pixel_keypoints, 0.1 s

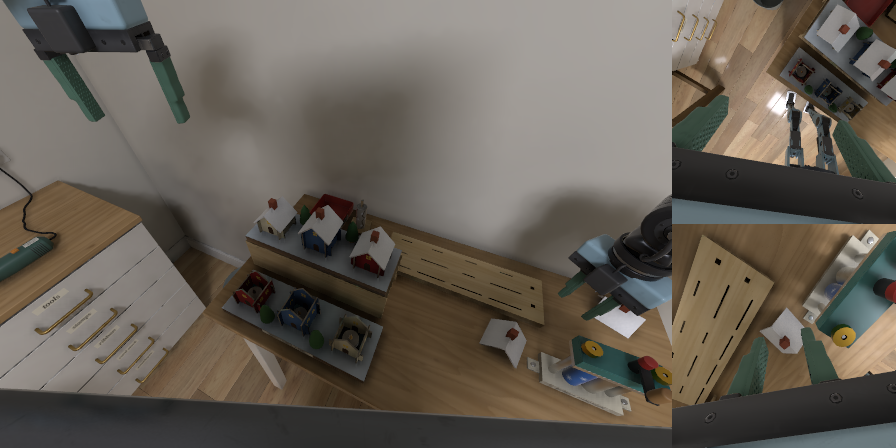R 437 141 481, 0 69 73, 35 68 -64, 36. L -266 -150 355, 0 69 73, 100 3 -3, 110. Base. Camera 1414, 0 -69 -72

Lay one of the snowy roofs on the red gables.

R822548519749589514781626518 L236154500
